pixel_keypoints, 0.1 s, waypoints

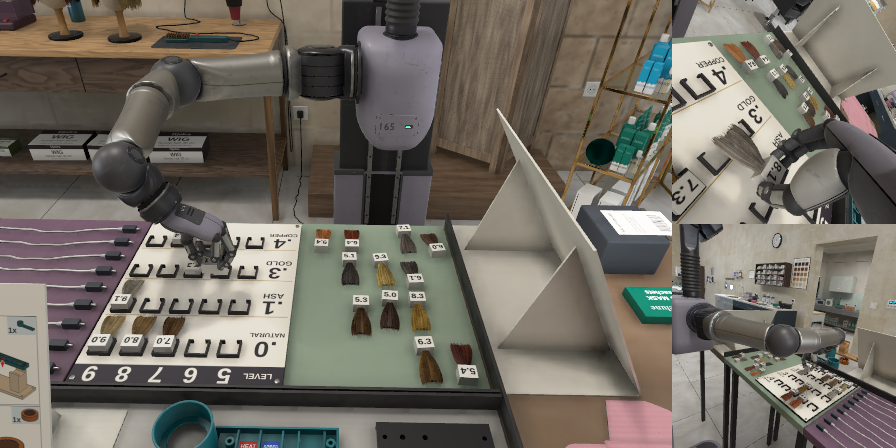R -201 59 771, -1 81 58, 100 1 -1, 23, tips 13 21 104, 20 56 105, 5 56 105, -8 35 50. Base. Camera 1433, 1 -82 -58

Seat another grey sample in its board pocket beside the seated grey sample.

R300495474310588477327588477t501506499i500498500m500498499r500500500 B500500500
